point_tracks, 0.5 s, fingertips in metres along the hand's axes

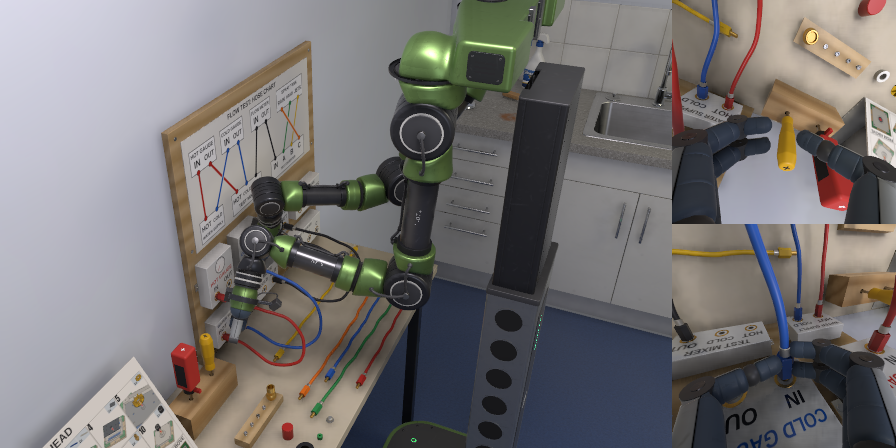R -210 120 1764, -31 90 31, -33 21 -92, 6, tips 0 -10 126, 12 13 131, -12 13 132. L -234 257 1567, -25 79 56, -6 56 -82, 24, tips 0 21 130, 12 -20 131, -12 -20 130. Base. Camera 2106, -1 -84 -54
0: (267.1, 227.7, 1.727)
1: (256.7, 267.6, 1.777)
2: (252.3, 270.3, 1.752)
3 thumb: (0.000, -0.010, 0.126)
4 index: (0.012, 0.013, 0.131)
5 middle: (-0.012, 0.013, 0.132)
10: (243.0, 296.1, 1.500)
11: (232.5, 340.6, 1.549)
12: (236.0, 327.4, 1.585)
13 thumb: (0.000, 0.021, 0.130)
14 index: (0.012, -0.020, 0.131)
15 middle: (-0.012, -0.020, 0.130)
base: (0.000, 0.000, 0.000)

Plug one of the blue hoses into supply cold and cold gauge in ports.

0: (260.1, 225.5, 1.732)
1: (249.3, 265.6, 1.779)
2: (245.8, 267.7, 1.761)
3 thumb: (0.000, 0.005, 0.115)
4 index: (0.012, -0.004, 0.120)
5 middle: (-0.012, -0.005, 0.120)
10: (243.6, 296.1, 1.500)
11: (233.1, 340.6, 1.549)
12: (236.5, 327.5, 1.585)
15 middle: (-0.012, -0.020, 0.131)
